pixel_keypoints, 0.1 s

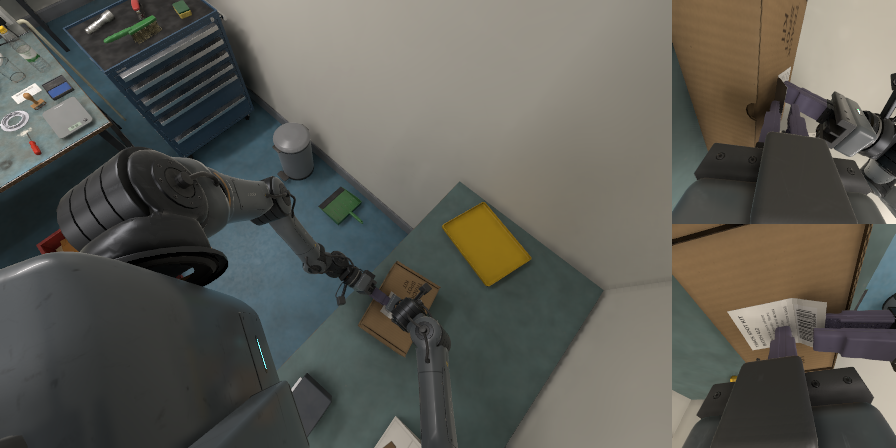R 212 274 886, 13 21 97, -83 -51 22, 0. L 165 255 884, 80 60 4, 21 -21 -95, 15. Base. Head 66 69. Camera 1821, 0 -36 -93

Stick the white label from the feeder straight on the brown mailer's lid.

R567628505566625504560620504 L512574499543605505540605494 B500500500 E499500
